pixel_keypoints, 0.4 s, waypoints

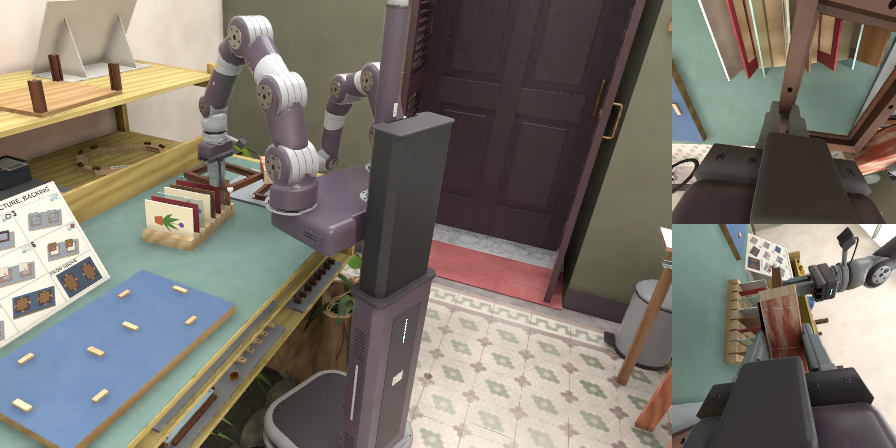R -207 -175 1627, -80 22 -56, 7 -89 -46, 49. L -351 -127 1494, -6 89 46, 53 -36 77, 15. Base. Camera 786, 6 -89 -46

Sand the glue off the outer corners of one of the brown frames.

R468409499436430499436404502 L381376499385433495381436503
